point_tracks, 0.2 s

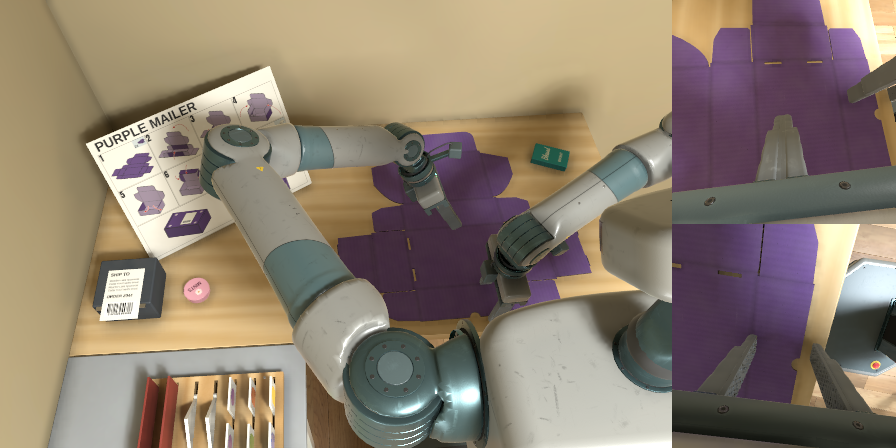R 321 154 1145, 3 49 87, 8 87 -50, 71. L 258 -4 1205, 53 56 64, 10 70 -70, 0. Base. Camera 1081, -3 -56 -83
0: (503.6, 273.2, 1.041)
1: (485.2, 277.2, 1.168)
2: (494.8, 318.2, 1.123)
10: (430.3, 187.9, 1.129)
11: (454.4, 224.4, 1.198)
12: (452.1, 218.0, 1.212)
base: (0.000, 0.000, 0.000)

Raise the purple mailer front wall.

0: (504.0, 273.2, 1.041)
1: (485.4, 277.2, 1.168)
2: (495.1, 318.2, 1.122)
10: (440.4, 201.5, 1.165)
11: (463.6, 235.9, 1.234)
12: (461.5, 229.4, 1.248)
